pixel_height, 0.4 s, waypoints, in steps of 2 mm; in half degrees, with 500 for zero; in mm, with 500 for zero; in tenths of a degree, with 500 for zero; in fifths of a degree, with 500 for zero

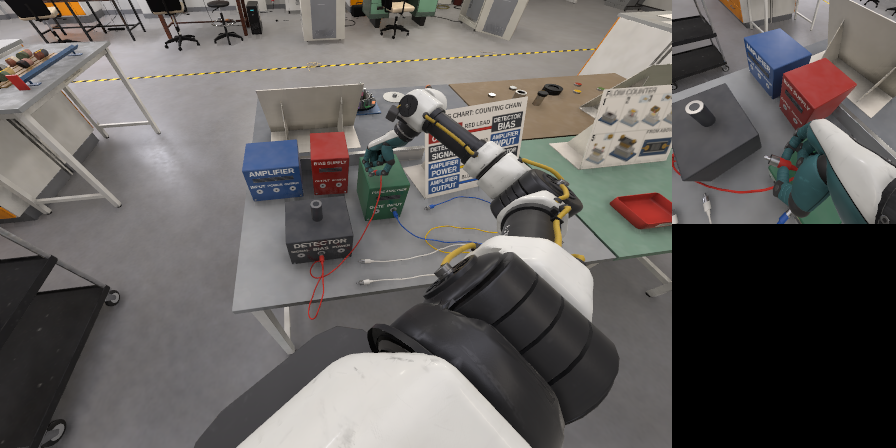R 113 478 550, -13 88 -46, -64 28 72, 1, tips 17 34 106, 19 56 108, 6 45 63, -10 43 56, -22 42 51. Base. Head -38 52. Camera 1536, 0 79 61, 100 0 0

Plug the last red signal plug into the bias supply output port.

R355173528492552495499t503516492i503485491m500500500r500500500l501499501 B500500500
